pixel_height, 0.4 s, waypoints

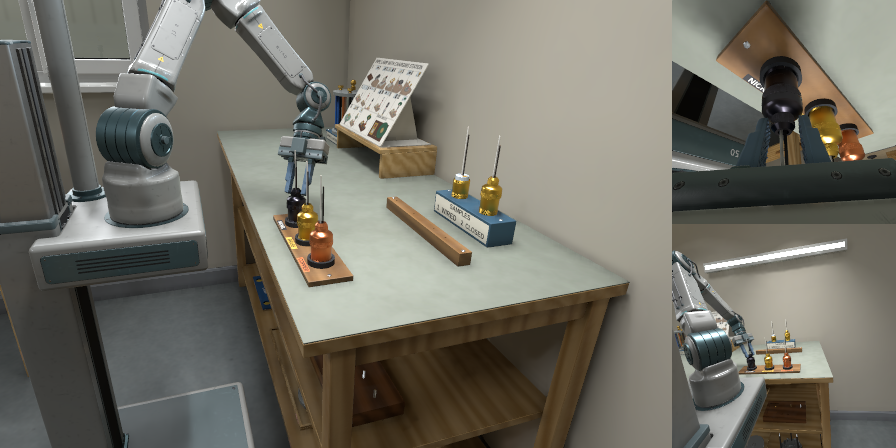R -85 332 994, -15 87 -47, 95 0 -31, 30. Base. Camera 432, 1 39 92, 100 -2 0

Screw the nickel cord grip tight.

R295188100500411499500 B499500500
